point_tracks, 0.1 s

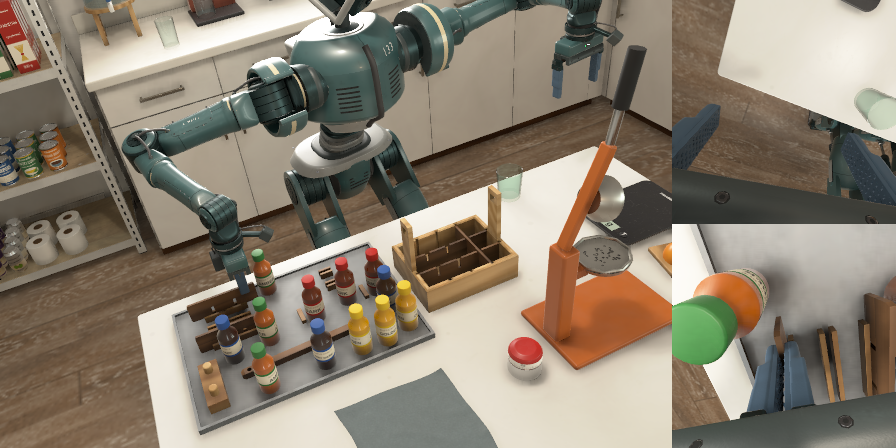R -208 140 1364, 15 78 61, 35 53 -77, 4. L 583 -341 1482, 15 78 61, -85 41 -32, 110. Base. Camera 1720, -15 -78 -61
0: (228.4, 245.1, 1.291)
1: (240.9, 282.4, 1.373)
2: (243.4, 288.9, 1.355)
10: (578.8, 35.6, 1.409)
11: (554.7, 92.5, 1.462)
12: (593.5, 74.3, 1.503)
base: (0.000, 0.000, 0.000)

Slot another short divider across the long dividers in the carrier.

0: (229.4, 232.4, 1.267)
1: (242.5, 271.6, 1.348)
2: (244.3, 277.1, 1.333)
10: (578.8, 35.6, 1.410)
11: (554.7, 92.5, 1.462)
12: (593.5, 74.3, 1.503)
